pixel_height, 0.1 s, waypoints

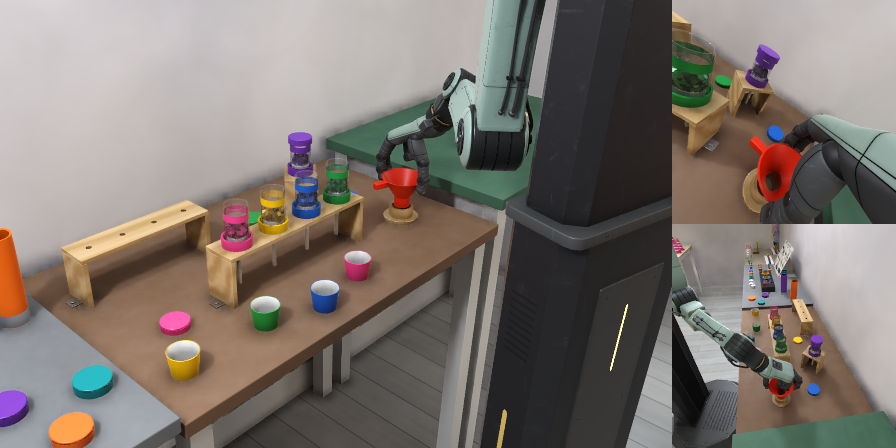R 162 636 1429, -2 100 -2, -68 0 73, 85, tips 20 5 149, 31 110 150, 8 108 150, -13 52 67. Camera 733, 1 47 89, 100 -2 0

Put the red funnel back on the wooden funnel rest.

R402185082502501498485t501506500i500495500m500498500r500500501
